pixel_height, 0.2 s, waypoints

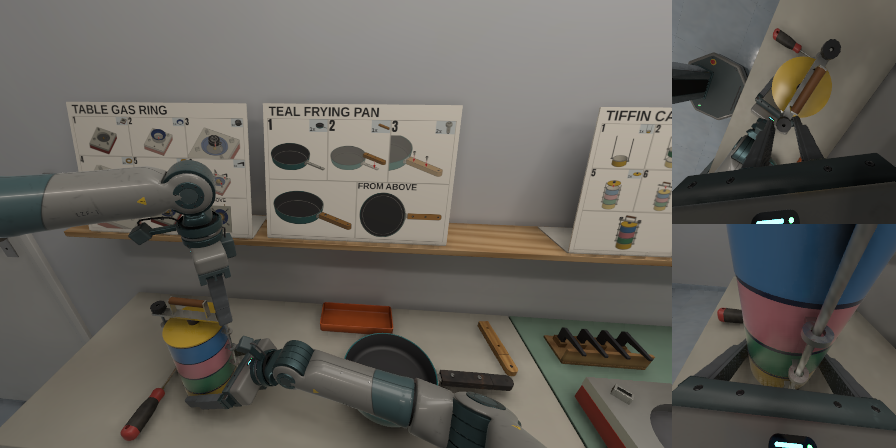R -298 637 419, -84 49 23, 27 0 96, 115. L -224 414 408, 0 100 0, -51 0 86, 35. Base. Head 5 28. Camera 663, 0 47 88, 100 0 0

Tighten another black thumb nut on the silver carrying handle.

R210374026500500500490 L218296283500450501500 B500500500
